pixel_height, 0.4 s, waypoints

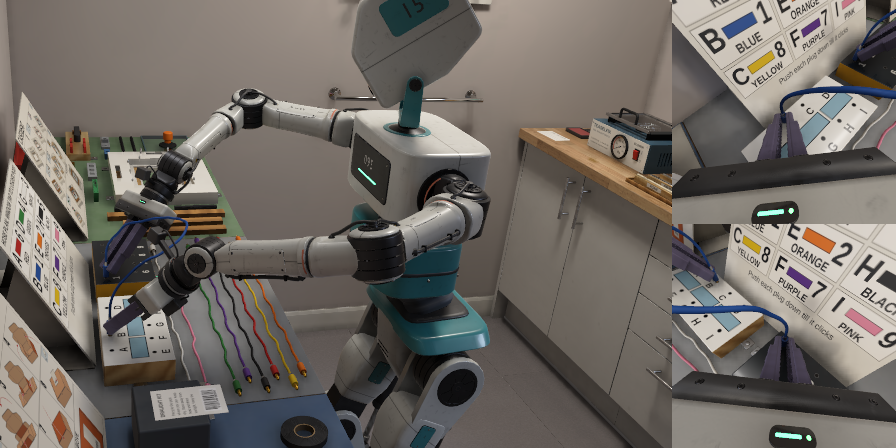R -409 770 1476, -41 70 -58, -82 -1 57, 11. L -337 768 1242, -67 71 23, 32 0 95, 10. Base. Camera 840, 4 39 92, 100 -10 0

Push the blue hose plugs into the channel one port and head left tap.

R111279035506500495489 L116340039498500492490 B499500500
